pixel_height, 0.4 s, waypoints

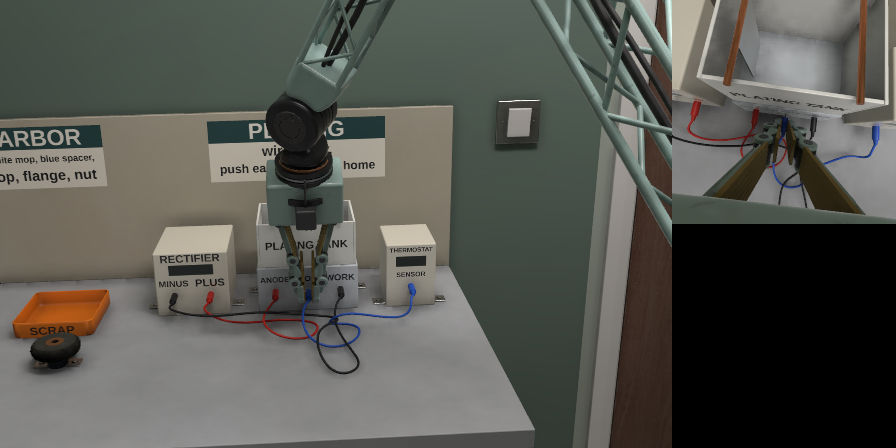R -59 523 1217, -1 95 31, 100 0 5, 10. Base. Camera 584, -1 32 95, 100 2 0

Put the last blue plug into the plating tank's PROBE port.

R307282061501500500490 B500500500
